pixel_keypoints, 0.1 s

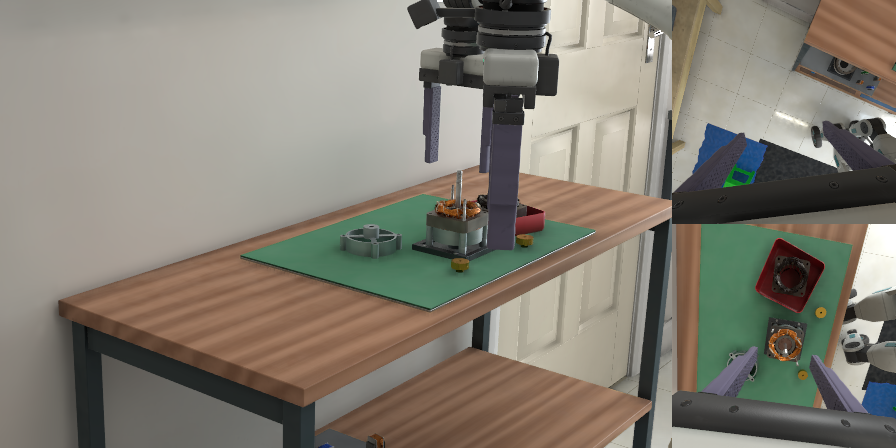R 190 -100 1741, -2 96 28, 79 19 -58, 88. L 161 -8 1096, -2 96 28, 13 -28 95, 128. Base. Camera 1343, 2 -96 -28

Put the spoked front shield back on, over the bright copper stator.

R607269496580380489628389503 L669306500 B500500500
